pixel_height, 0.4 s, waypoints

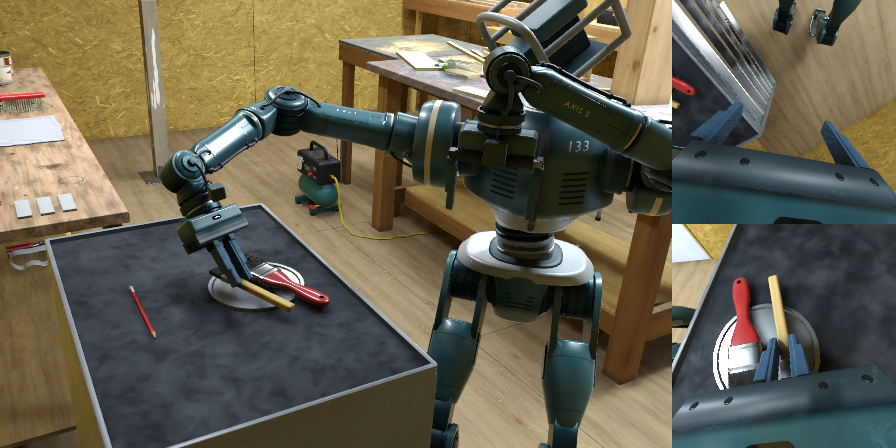R -151 550 1003, 51 74 -43, -64 -1 -77, 15. L 248 389 955, 0 100 0, 96 0 -30, 110. Camera 584, 1 41 91, 100 -2 0

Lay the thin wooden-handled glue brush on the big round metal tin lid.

R241281025500500500486 L488205195
